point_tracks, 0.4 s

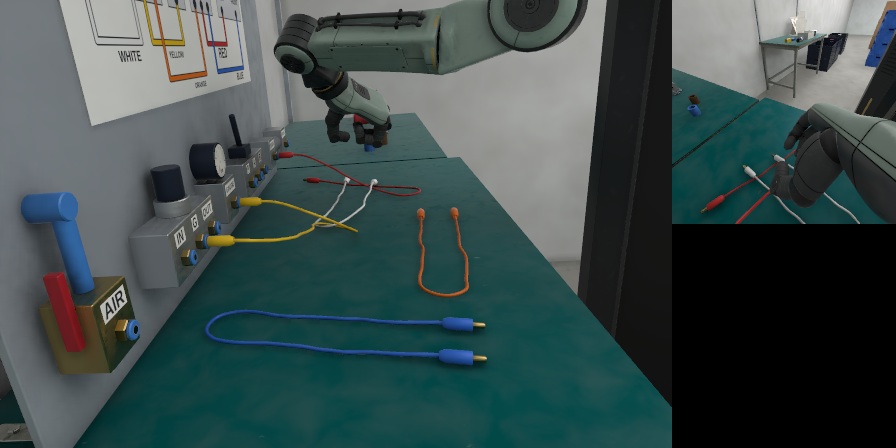R 39 -165 956, -11 60 80, 98 -6 18, 12, tips 22 35 129, 23 78 130, 8 52 90, -13 48 80. Base. Camera 280, -8 -94 -34
0: (363.6, 92.0, 0.860)
1: (346.6, 141.0, 0.953)
2: (362.0, 140.5, 0.959)
3: (0.022, 0.035, 0.129)
4: (0.023, 0.078, 0.130)
5: (0.008, 0.052, 0.090)
6: (-0.013, 0.048, 0.080)
base: (0.000, 0.000, 0.000)

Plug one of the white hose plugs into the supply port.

0: (371.5, 113.4, 0.883)
1: (364.6, 164.2, 0.970)
2: (380.3, 164.6, 0.966)
5: (0.008, 0.052, 0.089)
base: (0.000, 0.000, 0.001)
